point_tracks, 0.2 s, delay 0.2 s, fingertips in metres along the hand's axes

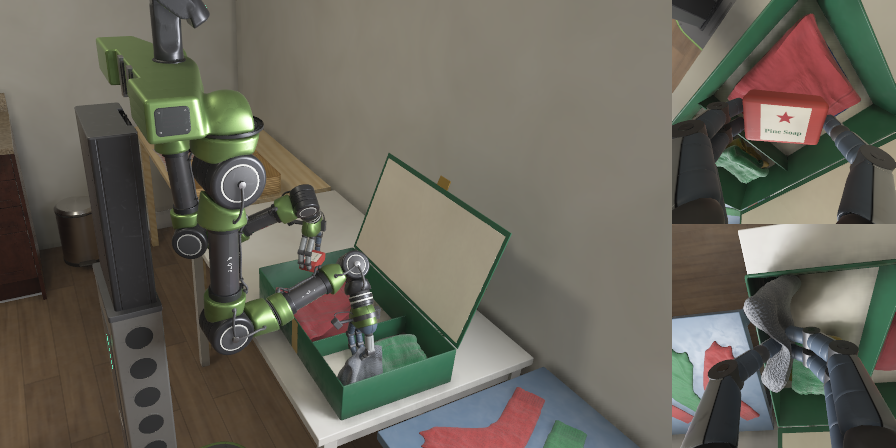R 64 335 1528, -4 88 47, -45 -43 78, 2, tips 0 -10 144, 12 10 146, -12 9 146. L -76 102 1825, -5 88 47, 33 -43 84, 83, tips 0 51 146, 12 -49 147, -12 -49 146. Base. Camera 1185, 5 -88 -47
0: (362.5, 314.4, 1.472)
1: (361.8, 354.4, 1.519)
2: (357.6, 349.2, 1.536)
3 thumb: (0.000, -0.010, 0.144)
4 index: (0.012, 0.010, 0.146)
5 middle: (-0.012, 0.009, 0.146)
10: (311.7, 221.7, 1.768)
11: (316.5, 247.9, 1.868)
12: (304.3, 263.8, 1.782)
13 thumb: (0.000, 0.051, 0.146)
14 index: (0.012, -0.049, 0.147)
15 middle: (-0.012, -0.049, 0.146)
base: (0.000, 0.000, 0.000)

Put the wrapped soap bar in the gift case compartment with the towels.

0: (357.2, 312.0, 1.500)
1: (356.1, 351.2, 1.548)
2: (352.5, 346.6, 1.563)
3 thumb: (0.000, 0.017, 0.128)
4 index: (0.012, -0.012, 0.135)
5 middle: (-0.012, -0.013, 0.135)
10: (311.7, 221.6, 1.768)
11: (315.7, 248.9, 1.861)
12: (305.2, 262.5, 1.788)
13 thumb: (0.000, 0.036, 0.146)
14 index: (0.012, -0.037, 0.147)
15 middle: (-0.012, -0.036, 0.146)
